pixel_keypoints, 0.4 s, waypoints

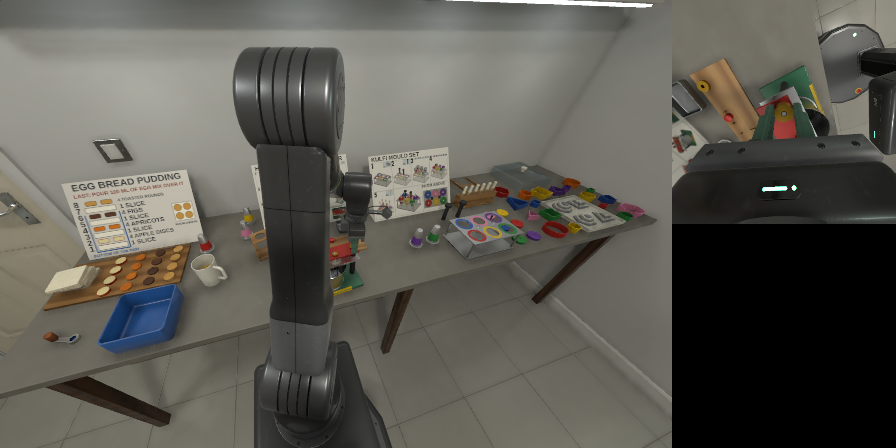R 60 73 740, 0 76 65, -1 65 -76, 26. Base. Camera 685, 0 -76 -65

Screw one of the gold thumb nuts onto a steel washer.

R519489500519530483514534517 B500500500
